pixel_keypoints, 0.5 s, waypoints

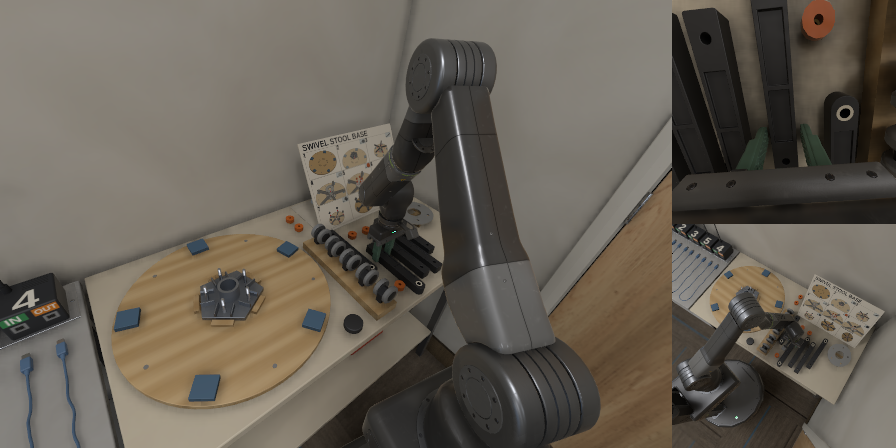R 140 93 939, -9 79 61, -79 32 -53, 40. Base. Camera 641, 9 -79 -61

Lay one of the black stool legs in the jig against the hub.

R552498501548541494540547508 B500500500
